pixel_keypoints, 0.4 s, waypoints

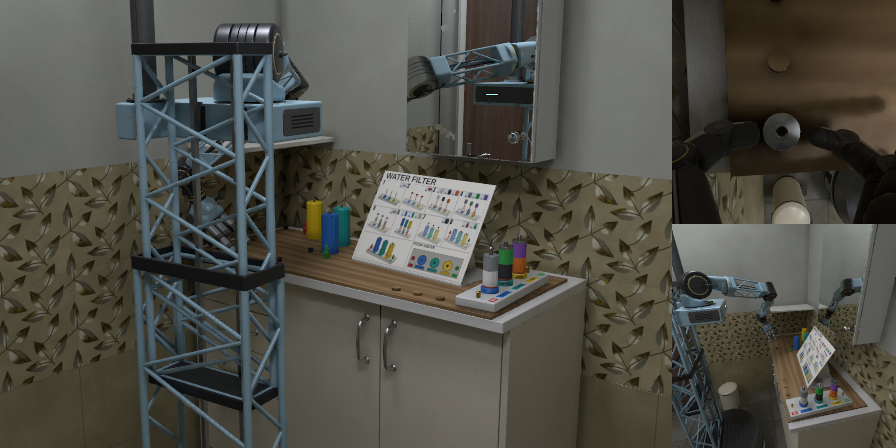R -386 70 2651, 31 84 45, 72 11 -69, 48, tips 0 -37 158, 30 124 157, 0 35 160, -30 124 157. Base. Camera 1493, 0 -98 -20

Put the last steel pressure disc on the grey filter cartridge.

R370487501376531503390536500t500500500i500500500m500501500r500500500 B500500500
